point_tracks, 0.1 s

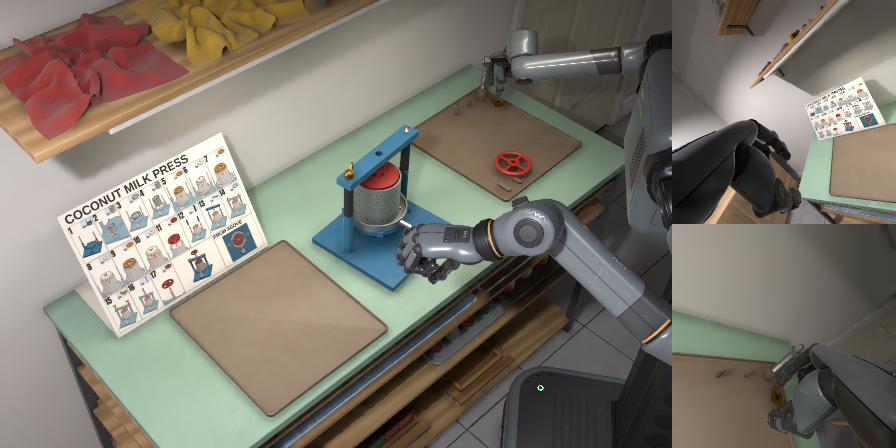R 446 -385 2301, 1 72 70, -12 -69 71, 18, tips 17 22 124, 26 70 125, 6 44 75, -13 40 67. L 135 74 1352, -33 62 71, 92 38 10, 24, tips 17 -18 124, 26 -74 125, 6 -44 75, -13 -40 66. Base. Camera 2236, 0 -71 -70
0: (501.4, 47.3, 2.217)
1: (497.4, 88.6, 2.287)
2: (493.9, 80.7, 2.315)
3: (0.017, 0.022, 0.124)
4: (0.026, 0.070, 0.125)
5: (0.006, 0.044, 0.075)
6: (-0.013, 0.040, 0.067)
10: (449.1, 222.9, 1.267)
11: (429.9, 273.3, 1.355)
12: (405.3, 263.2, 1.350)
13: (0.017, -0.018, 0.124)
14: (0.026, -0.074, 0.125)
15: (0.006, -0.044, 0.075)
16: (-0.013, -0.040, 0.066)
base: (0.000, 0.000, 0.000)

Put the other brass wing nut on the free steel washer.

0: (505.2, 48.0, 2.265)
1: (500.5, 88.4, 2.335)
2: (498.2, 80.6, 2.362)
10: (449.0, 223.0, 1.267)
11: (430.0, 273.5, 1.355)
12: (405.2, 263.3, 1.351)
14: (0.025, -0.073, 0.125)
